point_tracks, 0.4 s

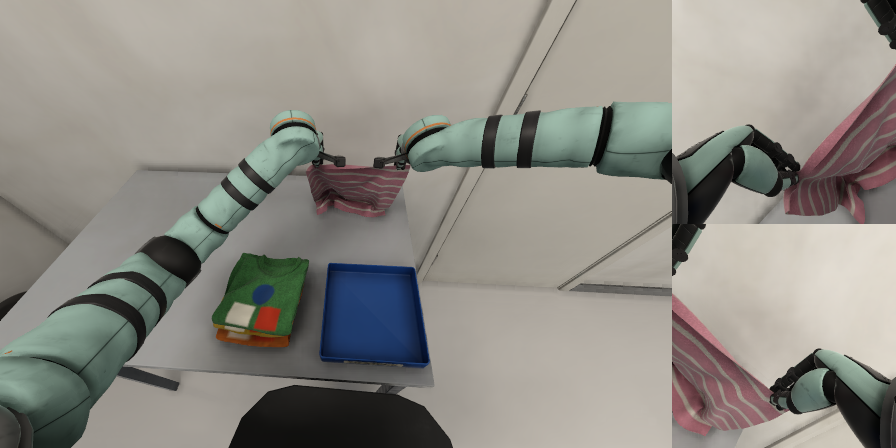R 154 -144 609, 3 42 91, 9 -91 42, 0, tips 13 37 104, 20 42 106, 4 35 104. L -46 -155 621, 2 42 91, -8 91 -42, 0, tips 13 -33 104, 21 -41 105, 4 -40 105. Base. Camera 596, -1 -64 -77
0: (410.5, 125.7, 0.501)
1: (398.4, 167.2, 0.605)
2: (398.3, 160.5, 0.614)
3: (0.013, 0.037, 0.104)
4: (0.020, 0.042, 0.106)
5: (0.004, 0.035, 0.104)
10: (311.4, 122.3, 0.513)
11: (316.1, 163.6, 0.617)
12: (317.0, 157.1, 0.626)
13: (0.013, -0.033, 0.104)
14: (0.021, -0.041, 0.105)
15: (0.004, -0.040, 0.105)
base: (0.000, 0.000, 0.000)

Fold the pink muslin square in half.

0: (410.2, 152.6, 0.501)
1: (398.2, 189.6, 0.605)
2: (398.1, 182.7, 0.614)
3: (0.014, 0.051, 0.099)
4: (0.016, 0.031, 0.101)
5: (0.004, 0.034, 0.103)
10: (311.2, 148.8, 0.513)
11: (315.9, 185.7, 0.617)
12: (316.8, 179.0, 0.626)
13: (0.014, -0.046, 0.099)
14: (0.017, -0.031, 0.101)
15: (0.004, -0.036, 0.103)
